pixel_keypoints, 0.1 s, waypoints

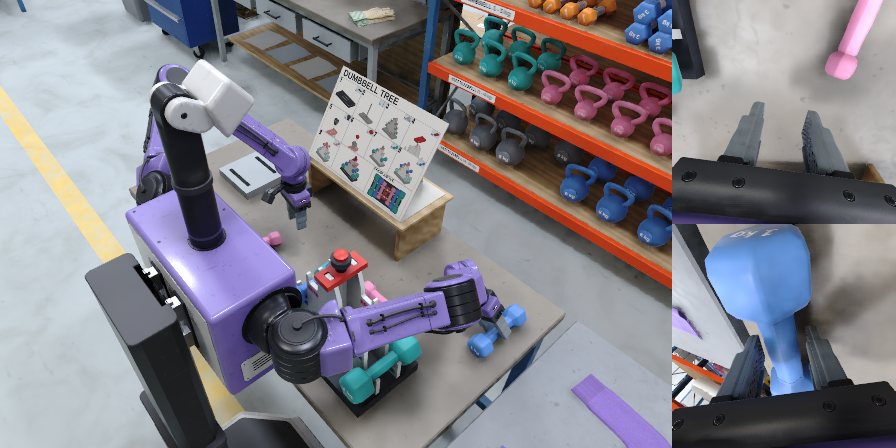R 422 277 1365, 55 70 45, -55 -9 83, 44. L -111 -12 1494, 1 72 69, -50 -59 63, 41. Base. Camera 1181, -1 -72 -70

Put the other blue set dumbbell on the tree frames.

R639612500664659509653653491 L458444500456483500465502500 B500500500
